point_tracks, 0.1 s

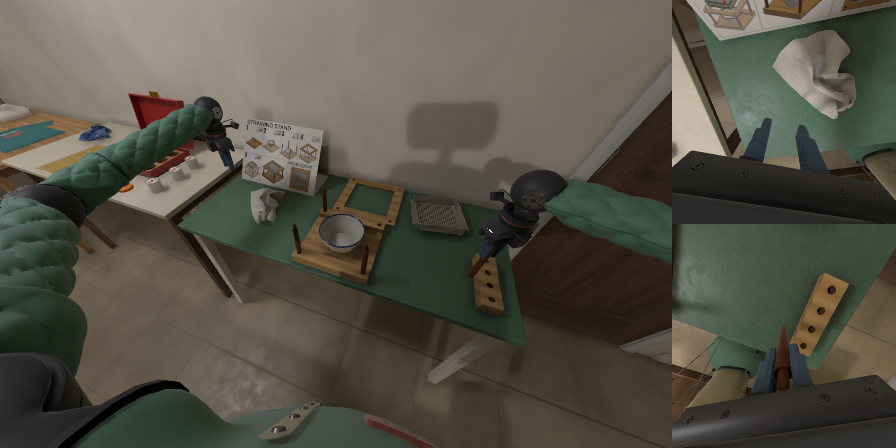R 416 80 610, 0 71 71, 97 -18 18, 17. L -437 -240 914, 0 70 71, 72 49 -49, 35. Base. Camera 682, 0 -70 -71
0: (512.3, 220.9, 0.525)
1: (482.0, 253.8, 0.607)
2: (493.4, 251.0, 0.613)
10: (217.0, 135.4, 0.829)
11: (231.2, 166.8, 0.900)
12: (224.6, 161.8, 0.927)
base: (0.000, 0.000, 0.000)

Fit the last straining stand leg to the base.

0: (485.1, 208.0, 0.557)
1: (462.2, 240.2, 0.641)
2: (468.2, 238.8, 0.644)
10: (216.8, 135.4, 0.829)
11: (231.1, 166.8, 0.900)
12: (224.5, 161.9, 0.927)
